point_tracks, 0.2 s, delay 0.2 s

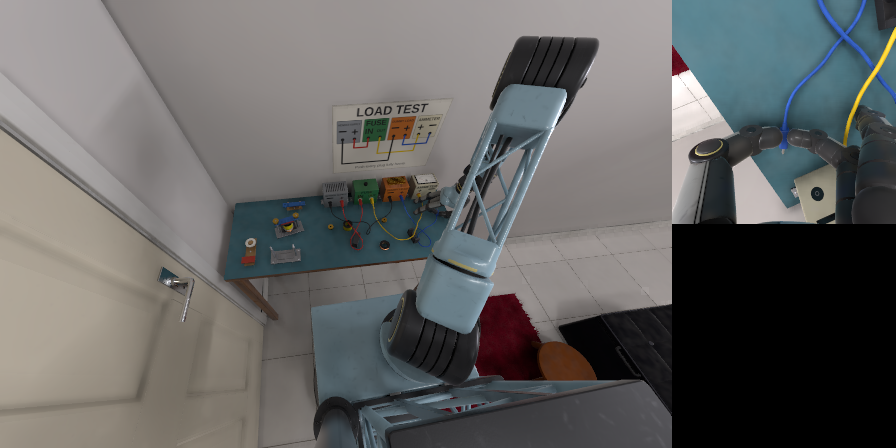R 466 -47 1066, -18 50 85, -94 -33 -1, 5, tips 0 -14 158, 30 97 175, 0 14 159, -30 104 172. Camera 1665, 0 -56 -83
0: (452.3, 197.5, 0.964)
1: (438.8, 213.8, 1.066)
2: (433.8, 212.0, 1.066)
3: (0.000, -0.014, 0.158)
4: (0.030, 0.097, 0.175)
5: (0.000, 0.014, 0.159)
6: (-0.030, 0.104, 0.172)

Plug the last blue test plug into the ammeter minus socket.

0: (451.0, 201.9, 0.955)
1: (437.1, 217.8, 1.056)
2: (432.9, 216.4, 1.056)
3: (0.000, 0.001, 0.148)
4: (0.030, 0.096, 0.176)
5: (0.000, -0.010, 0.144)
6: (-0.030, 0.100, 0.175)
